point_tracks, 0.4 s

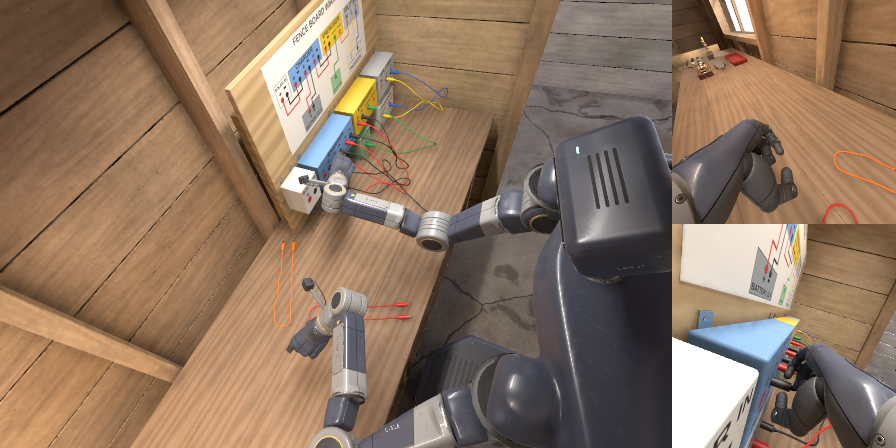R 0 -189 1201, -7 -1 100, 31 -95 1, 10, tips 17 29 106, 18 65 107, 7 43 70, -10 41 60, -21 40 55. L -93 310 957, -17 29 94, 68 -66 32, 10, tips 18 -29 106, 17 -65 108, 7 -43 74, -10 -40 66, -21 -39 59. Base. Camera 1047, -16 -57 -81
0: (337.6, 163.1, 1.082)
1: (333.6, 172.8, 1.201)
2: (336.3, 164.5, 1.201)
3: (0.017, 0.029, 0.106)
4: (0.018, 0.065, 0.107)
5: (0.007, 0.043, 0.070)
6: (-0.010, 0.041, 0.060)
7: (-0.021, 0.040, 0.055)
10: (305.0, 335.7, 0.844)
11: (305.2, 330.9, 0.962)
12: (297.5, 339.1, 0.952)
13: (0.018, -0.029, 0.106)
14: (0.017, -0.065, 0.108)
15: (0.007, -0.043, 0.074)
16: (-0.010, -0.040, 0.066)
17: (-0.021, -0.039, 0.059)
base: (0.000, 0.000, 0.000)

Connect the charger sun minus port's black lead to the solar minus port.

0: (340.0, 159.9, 1.057)
1: (335.2, 170.7, 1.176)
2: (337.7, 162.2, 1.177)
3: (0.018, 0.029, 0.106)
4: (0.018, 0.065, 0.108)
5: (0.007, 0.043, 0.074)
6: (-0.010, 0.041, 0.065)
7: (-0.022, 0.040, 0.058)
10: (305.0, 335.7, 0.843)
11: (305.2, 330.9, 0.961)
12: (297.4, 339.3, 0.952)
15: (0.007, -0.044, 0.075)
16: (-0.010, -0.040, 0.065)
